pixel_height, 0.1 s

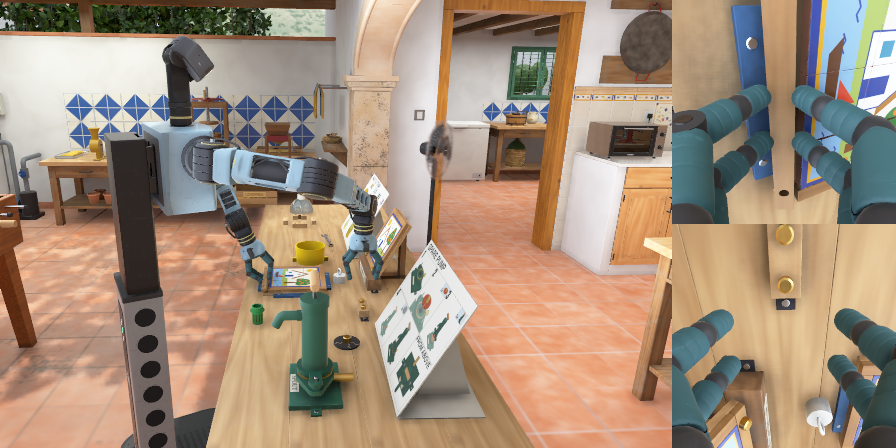R 89 594 1456, 0 100 0, -100 0 -6, 65, tips 19 -41 131, 19 41 131, -19 41 131, -19 -41 131. L -240 676 1629, 39 92 4, 92 -39 5, 12, tips 18 12 131, 19 -16 131, -19 -15 131, -19 14 130. Base. Camera 706, 0 29 96, 100 -1 0

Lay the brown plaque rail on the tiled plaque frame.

R361273112500500500501t500500500i500500500m500500500r500500500 L264275028500500500488t500489496i500518492m500516493r500486494
